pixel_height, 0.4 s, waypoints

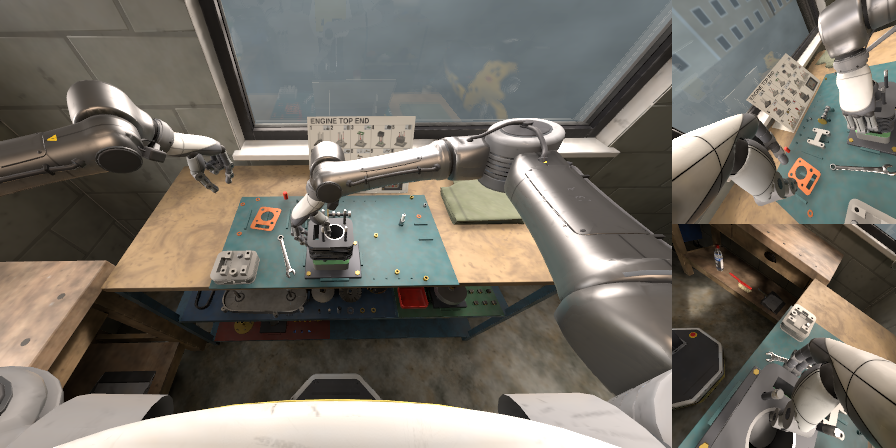R -51 520 381, 33 94 -6, -94 33 -5, 48, tips 14 23 134, 24 87 135, 7 87 136, -11 86 131. L -289 368 439, 0 100 0, -57 0 -82, 11, tips 15 -31 134, 17 -70 135, 7 -47 80, -11 -44 71. Base. Head 0 50. Camera 665, 0 77 64, 100 0 0

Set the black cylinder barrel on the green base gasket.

R317238138500500498485t500538486i498475495m500486497r500494499 L220182297500500500499t500500500i500500500m500500499r500500500 B500500500
